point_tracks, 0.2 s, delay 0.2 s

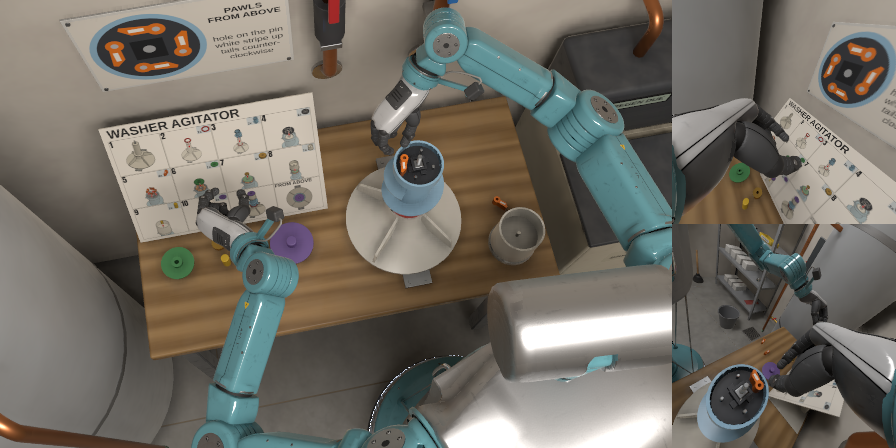R 107 -139 1281, 10 48 87, -86 48 -16, 5, tips 16 32 125, 16 61 125, 6 43 74. L -195 -53 1306, 6 -59 81, 100 8 -2, 18, tips 15 -24 124, 15 -70 126, 6 -43 74. Base. Camera 1541, 0 -32 -95
0: (393.5, 101.1, 1.176)
1: (402.0, 140.6, 1.283)
2: (389.7, 147.3, 1.279)
3: (0.016, 0.032, 0.125)
4: (0.016, 0.061, 0.125)
5: (0.006, 0.043, 0.074)
10: (213.0, 233.4, 1.209)
11: (236.8, 194.1, 1.306)
12: (216.0, 192.5, 1.306)
13: (0.015, -0.024, 0.124)
14: (0.015, -0.070, 0.126)
15: (0.006, -0.043, 0.074)
base: (0.000, 0.000, 0.000)

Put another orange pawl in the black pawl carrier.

0: (437.1, 108.0, 1.168)
1: (443.9, 144.7, 1.276)
2: (430.1, 154.5, 1.270)
3: (0.015, 0.028, 0.125)
4: (0.015, 0.065, 0.125)
5: (0.006, 0.044, 0.074)
10: (212.9, 233.5, 1.209)
11: (236.7, 194.2, 1.306)
12: (215.8, 192.6, 1.307)
13: (0.014, -0.023, 0.124)
15: (0.006, -0.044, 0.074)
